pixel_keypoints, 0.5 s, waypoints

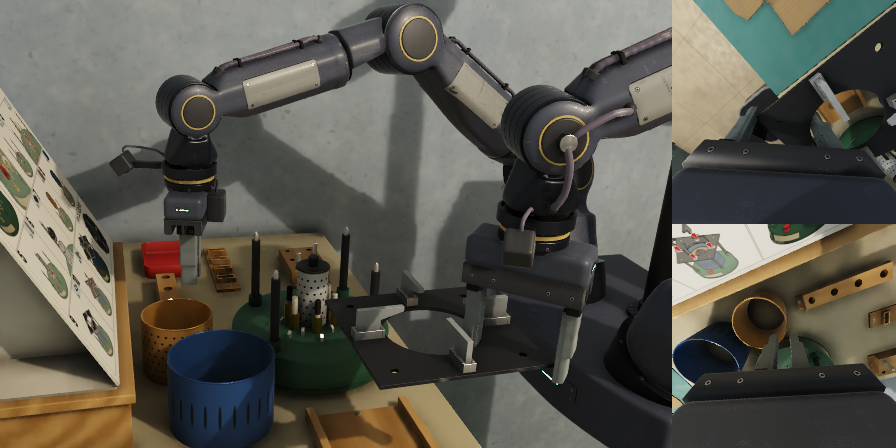R -194 63 1020, -5 94 35, -2 -35 94, 16. L 174 127 738, -4 94 35, -88 -20 42, 75. Base. Camera 546, 5 -94 -35

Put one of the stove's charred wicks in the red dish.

R417424484407560488425547483 L695521499636674497721711503 B500500500
